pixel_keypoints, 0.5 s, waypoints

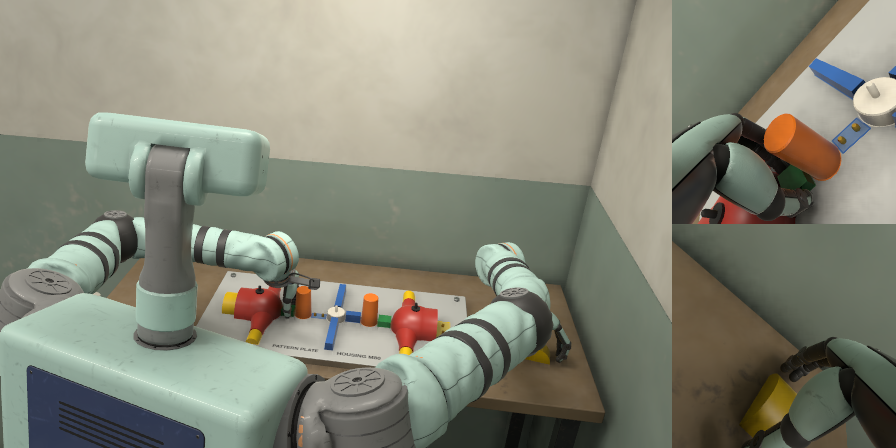R 390 243 1196, -4 89 45, 95 18 -27, 73, tips 13 -4 105, 18 82 106, 3 82 105. L -96 171 1271, -4 89 46, -11 45 -89, 25, tips 13 -18 105, 18 -55 106, 4 -56 105. Base. Camera 760, 4 -89 -45

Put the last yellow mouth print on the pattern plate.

R709612503672679503724697502t500500500i500500500m500500500 L453530490450619484455594496t500507500i500490500m500490500 B500500500
